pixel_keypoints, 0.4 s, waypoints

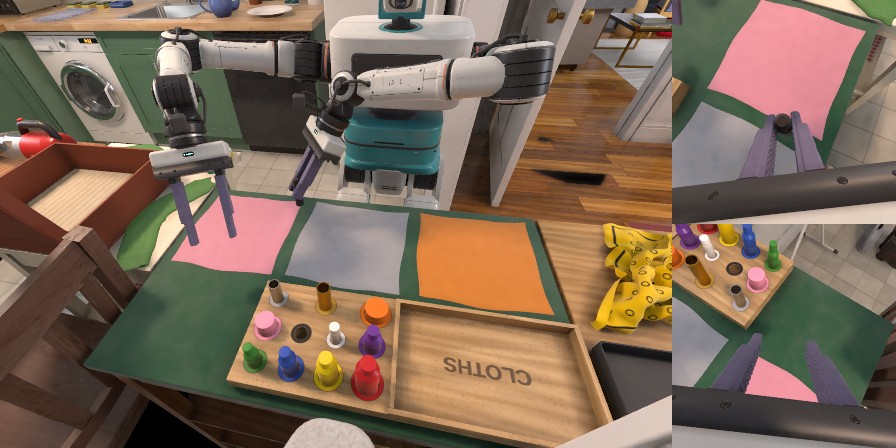R -236 21 593, 18 97 18, -97 21 -14, 60. L -95 -81 750, -47 75 47, -35 -64 68, 20. Base. Camera 553, -5 -71 -70

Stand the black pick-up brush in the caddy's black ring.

R361422500 L481354396455421402459433406 B500500500
